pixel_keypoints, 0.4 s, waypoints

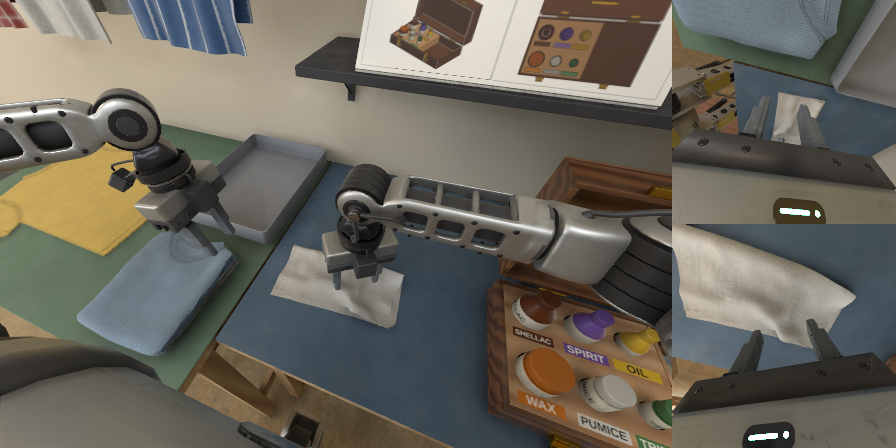R 37 102 486, 0 67 74, 98 -16 14, 61. L -202 25 448, 21 71 67, 34 -69 63, 39. Base. Head 20 48. Camera 495, 0 -67 -74

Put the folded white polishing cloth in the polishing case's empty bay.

R504514571483564584525578533 L291405435362483439336521434 B500500500
